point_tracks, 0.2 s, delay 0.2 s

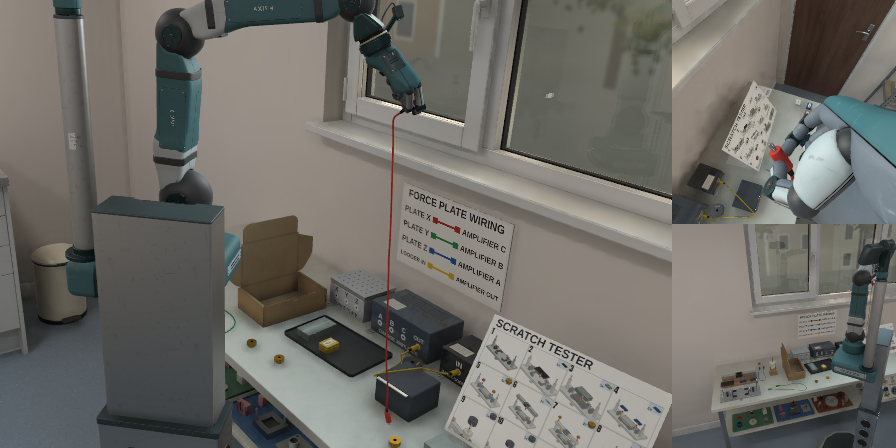R 146 -229 1342, 19 62 76, 51 60 -62, 3, tips 18 34 107, 19 58 108, 7 45 63. Base. Camera 1012, 6 -93 -36
0: (400.4, 61.1, 1.251)
1: (404.1, 106.5, 1.349)
2: (410.5, 112.0, 1.335)
3: (0.018, 0.034, 0.107)
4: (0.019, 0.058, 0.108)
5: (0.007, 0.045, 0.063)
base: (0.000, 0.000, 0.000)

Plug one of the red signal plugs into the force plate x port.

0: (396.3, 60.6, 1.255)
1: (400.5, 106.1, 1.352)
2: (406.2, 111.0, 1.340)
3: (0.019, 0.038, 0.105)
4: (0.019, 0.054, 0.105)
5: (0.007, 0.044, 0.063)
